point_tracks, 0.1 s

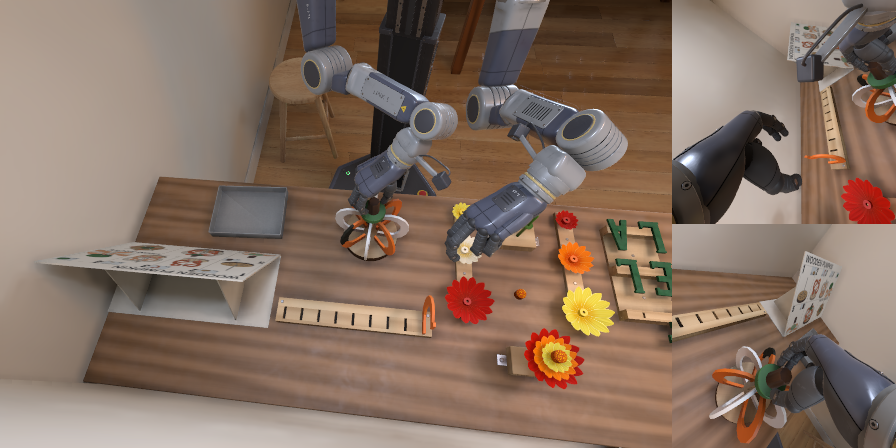R 86 -47 823, 4 43 90, -93 34 -12, 35, tips 15 22 125, 24 72 125, 7 72 125, -10 40 66, -21 39 59. L 243 41 639, -4 72 69, 95 -19 25, 63, tips 15 -8 124, 24 -85 126, 6 -86 125, -10 -40 66, -21 -39 59. Base. Camera 908, -4 -43 -90
0: (376.0, 173.5, 0.715)
1: (383.8, 198.7, 0.826)
2: (361.7, 206.6, 0.819)
3: (0.015, 0.022, 0.125)
4: (0.024, 0.072, 0.125)
5: (0.007, 0.072, 0.125)
6: (-0.010, 0.040, 0.066)
7: (-0.021, 0.039, 0.059)
10: (495.6, 193.7, 0.556)
11: (491.6, 241.6, 0.650)
12: (451.8, 251.0, 0.629)
13: (0.015, -0.008, 0.124)
14: (0.024, -0.085, 0.126)
15: (0.006, -0.086, 0.125)
16: (-0.010, -0.040, 0.066)
17: (-0.021, -0.039, 0.059)
base: (0.000, 0.000, 0.000)

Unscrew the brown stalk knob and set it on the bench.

0: (376.4, 174.4, 0.714)
1: (384.2, 199.3, 0.826)
2: (362.0, 207.4, 0.819)
4: (0.024, 0.071, 0.125)
6: (-0.010, 0.040, 0.065)
10: (496.1, 194.1, 0.556)
11: (491.9, 242.0, 0.650)
12: (452.3, 251.4, 0.629)
14: (0.024, -0.086, 0.126)
15: (0.006, -0.085, 0.125)
